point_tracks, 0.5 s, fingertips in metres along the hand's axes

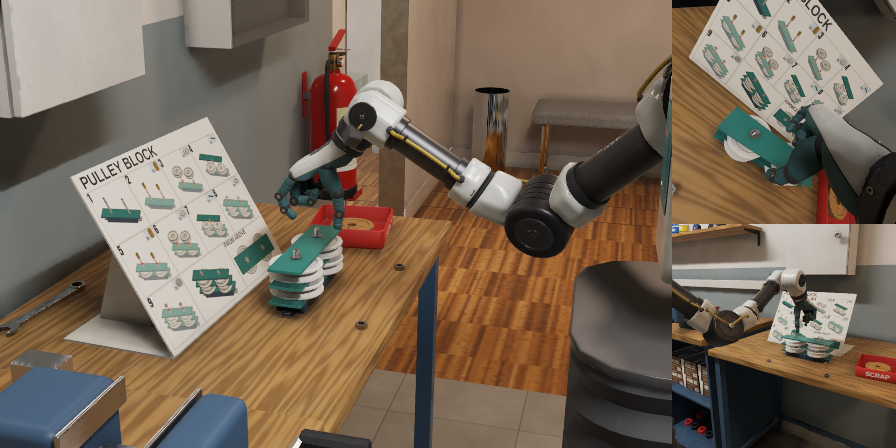R -39 -8 1543, 0 94 34, -97 -8 22, 43, tips 15 4 125, 15 81 114, 6 44 74, -10 40 66, -21 39 60. Base. Camera 1485, 0 -95 -33
0: (310.9, 148.4, 1.502)
1: (329.8, 219.9, 1.536)
2: (293.0, 216.8, 1.550)
3 thumb: (0.015, 0.004, 0.125)
4 index: (0.015, 0.081, 0.114)
5 middle: (0.006, 0.044, 0.074)
6 ring: (-0.010, 0.040, 0.066)
7 little: (-0.021, 0.039, 0.060)
base: (0.000, 0.000, 0.000)

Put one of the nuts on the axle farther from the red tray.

0: (329.7, 165.3, 1.462)
1: (342.1, 237.0, 1.501)
2: (317.8, 236.7, 1.503)
3 thumb: (0.017, 0.023, 0.107)
4 index: (0.017, 0.069, 0.108)
5 middle: (0.006, 0.043, 0.074)
